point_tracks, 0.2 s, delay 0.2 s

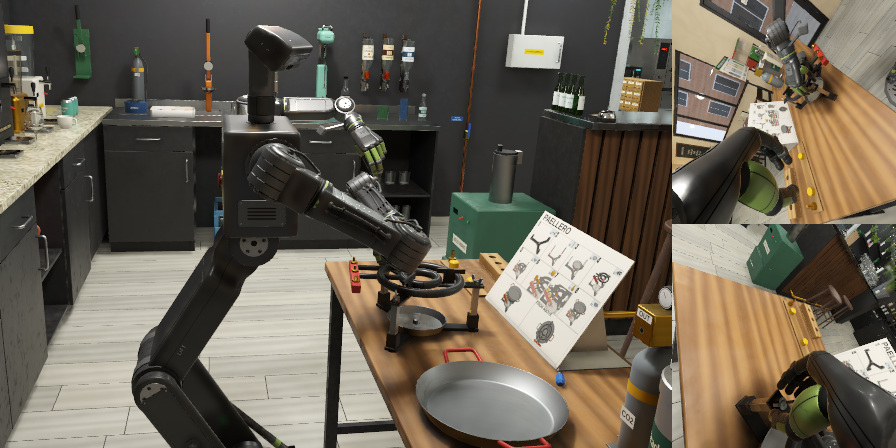R 130 88 1800, 4 99 13, 65 -13 75, 27, tips 15 25 124, 21 67 125, 4 68 125, -12 68 122, -28 71 109. L 120 -168 2082, 38 87 30, -31 -19 93, 26, tips 16 -26 125, 24 -67 125, 6 -67 125, -10 -40 66, -21 -39 60. Base. Camera 734, 5 -96 -28
0: (381.6, 211.6, 1.784)
1: (377.8, 257.2, 1.782)
2: (388.2, 254.3, 1.818)
3: (0.015, 0.025, 0.124)
4: (0.021, 0.067, 0.125)
5: (0.004, 0.068, 0.125)
6: (-0.012, 0.068, 0.122)
7: (-0.028, 0.071, 0.109)
10: (359.1, 134.0, 2.046)
11: (370.7, 168.4, 2.104)
12: (376.1, 170.0, 2.061)
13: (0.016, -0.026, 0.125)
14: (0.024, -0.067, 0.125)
15: (0.006, -0.067, 0.125)
16: (-0.010, -0.040, 0.066)
17: (-0.021, -0.039, 0.060)
base: (0.000, 0.000, 0.000)

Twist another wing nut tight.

0: (383.4, 201.8, 1.774)
1: (379.5, 247.7, 1.773)
2: (390.0, 245.0, 1.809)
10: (359.1, 134.1, 2.046)
11: (370.7, 168.4, 2.104)
12: (376.1, 170.0, 2.061)
13: (0.015, -0.025, 0.124)
14: (0.024, -0.068, 0.125)
15: (0.006, -0.068, 0.126)
16: (-0.010, -0.041, 0.065)
